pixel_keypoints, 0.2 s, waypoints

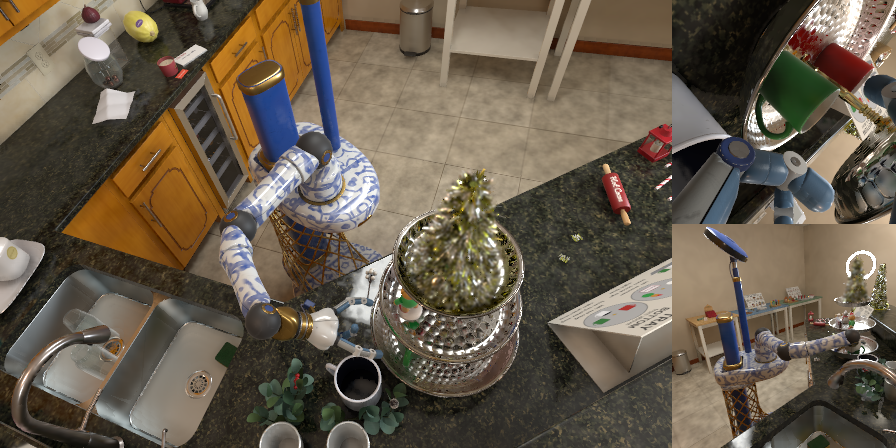R 65 257 1000, 86 22 46, 49 -57 -66, 94, tips 0 23 101, 61 35 147, -62 35 147. Base. Camera 1110, -12 -58 -81

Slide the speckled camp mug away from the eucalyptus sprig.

R475641517505672512533653499t500500500i501500501m500500500 B500500500
